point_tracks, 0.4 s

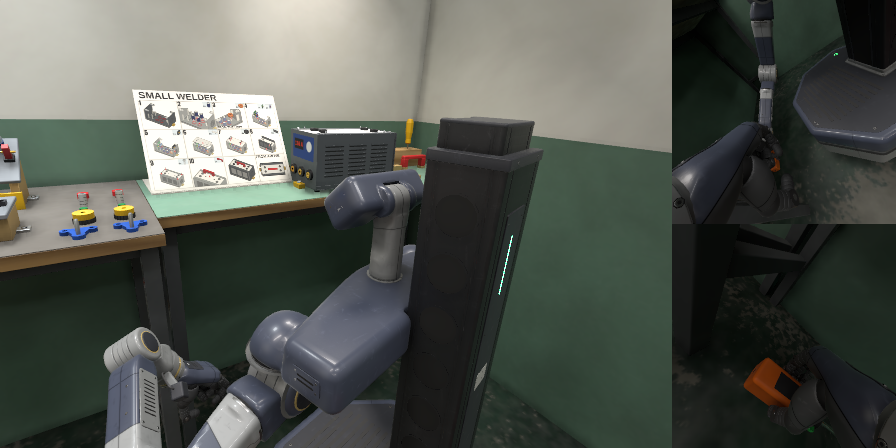R -322 630 1240, -5 94 34, -69 -28 67, 36, tips 16 19 124, 20 70 125, 4 69 125, -12 69 121, -28 68 109. L -279 399 784, -5 94 34, -65 22 -72, 16, tips 17 -25 106, 17 -69 107, 7 -43 74, -10 -41 66, -21 -39 60. Base. Camera 1104, 5 -94 -34
0: (238.3, 381.4, 1.199)
1: (244.1, 414.7, 1.221)
2: (235.6, 404.5, 1.258)
3: (0.016, 0.019, 0.124)
4: (0.020, 0.070, 0.125)
5: (0.004, 0.069, 0.125)
6: (-0.012, 0.069, 0.121)
7: (-0.028, 0.068, 0.109)
10: (200.4, 363.9, 0.744)
11: (196.7, 414.6, 0.771)
12: (212.0, 404.7, 0.797)
13: (0.017, -0.025, 0.106)
14: (0.017, -0.069, 0.107)
15: (0.007, -0.043, 0.074)
16: (-0.010, -0.041, 0.066)
17: (-0.021, -0.039, 0.060)
base: (0.000, 0.000, 0.000)

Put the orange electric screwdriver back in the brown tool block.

0: (238.4, 381.3, 1.184)
1: (243.1, 413.7, 1.211)
2: (236.8, 406.1, 1.239)
3: (0.016, 0.053, 0.113)
4: (0.020, 0.050, 0.119)
5: (0.004, 0.060, 0.122)
6: (-0.012, 0.066, 0.121)
7: (-0.027, 0.067, 0.109)
10: (200.5, 363.9, 0.744)
11: (196.6, 414.6, 0.771)
12: (212.0, 404.7, 0.797)
16: (-0.010, -0.041, 0.065)
